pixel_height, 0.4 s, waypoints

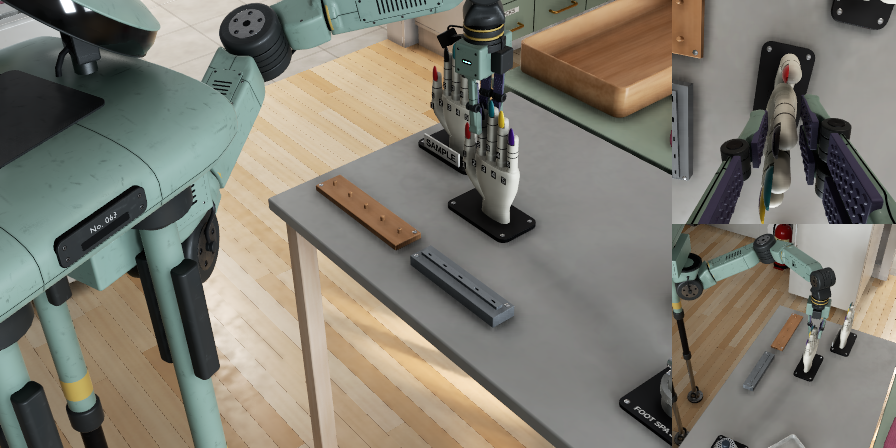R 181 848 1440, 1 100 0, 69 0 72, 26. Base. Camera 1034, -4 59 81, 100 7 0

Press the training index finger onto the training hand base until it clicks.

R482089239 B500500500
